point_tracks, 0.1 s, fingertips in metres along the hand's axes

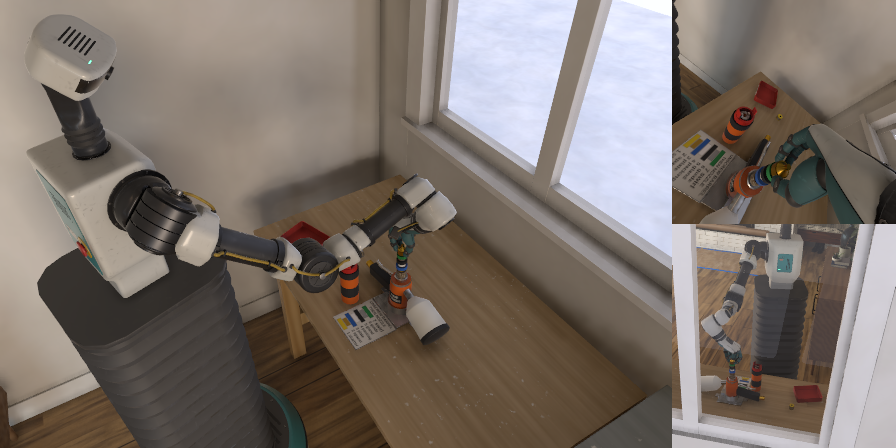R 177 67 1379, 6 75 66, -51 -55 67, 17, tips 16 31 124, 24 62 125, 6 63 125, -10 43 56, -22 42 51. Base. Camera 1213, -5 -75 -66
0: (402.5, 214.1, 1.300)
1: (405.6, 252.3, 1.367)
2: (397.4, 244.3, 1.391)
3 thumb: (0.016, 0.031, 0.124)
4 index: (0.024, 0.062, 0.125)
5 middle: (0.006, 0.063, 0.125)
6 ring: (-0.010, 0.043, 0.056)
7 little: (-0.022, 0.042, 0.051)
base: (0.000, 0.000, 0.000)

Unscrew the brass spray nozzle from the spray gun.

0: (403.0, 213.8, 1.300)
1: (404.9, 249.8, 1.374)
2: (398.2, 246.2, 1.386)
3 thumb: (0.015, 0.049, 0.118)
4 index: (0.022, 0.054, 0.122)
5 middle: (0.005, 0.054, 0.121)
7 little: (-0.021, 0.041, 0.052)
base: (0.000, 0.000, 0.001)
